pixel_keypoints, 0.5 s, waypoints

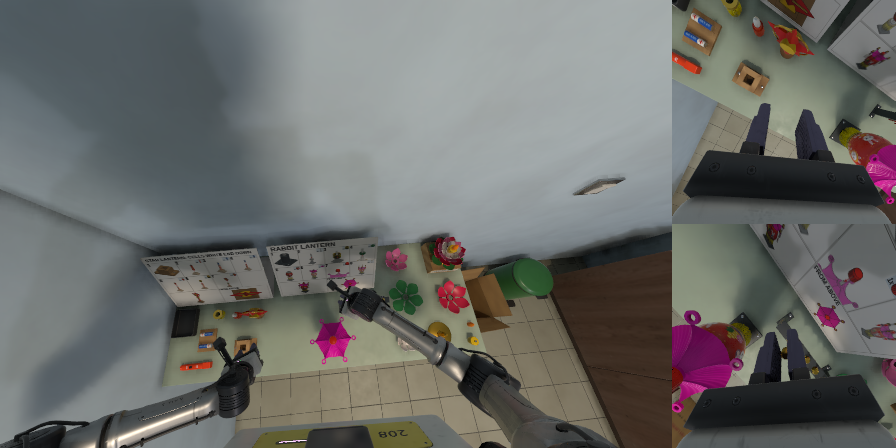R 31 282 823, -35 24 91, 38 -85 37, 12. L -279 412 712, -18 3 98, 90 -41 18, 34. Base. Camera 1057, 0 -40 -91

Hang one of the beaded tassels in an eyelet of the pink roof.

R502655236486650275488639273 L403728500 B500500500
